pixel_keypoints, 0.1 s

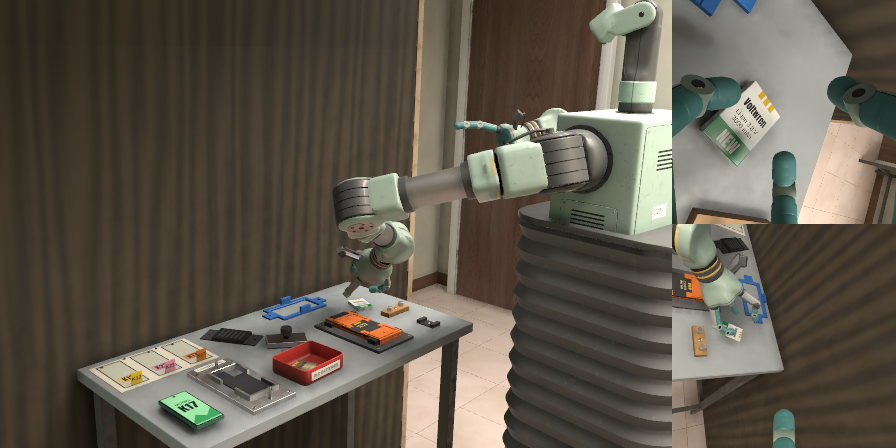R 340 -170 1735, -93 36 -13, -27 -37 89, 142, tips 0 -82 147, 71 41 147, -71 41 147. L 58 152 1775, -32 46 83, -27 -88 39, 62, tips 0 39 147, 33 -20 146, -34 -20 146. Camera 648, 1 -97 -25

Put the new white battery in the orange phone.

R676373500649411500620384500 L540564507518567508527615507t500500500i500500500m500500500
